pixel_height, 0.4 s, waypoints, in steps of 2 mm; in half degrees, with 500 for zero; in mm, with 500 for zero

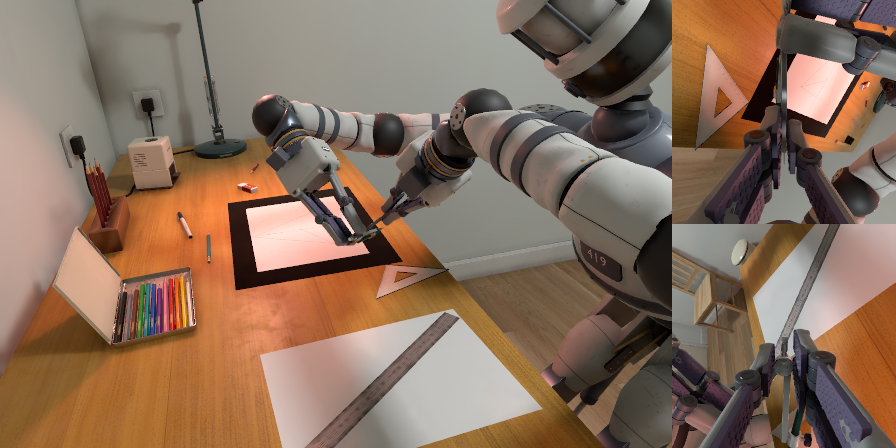R 0 319 646, 49 60 -64, -72 69 9, 16. L 72 308 688, -37 72 59, -59 -67 44, 4. Camera 1201, -2 43 90, 100 6 0

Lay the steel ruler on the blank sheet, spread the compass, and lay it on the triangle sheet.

R348228441496496503492 L395206448505505497496
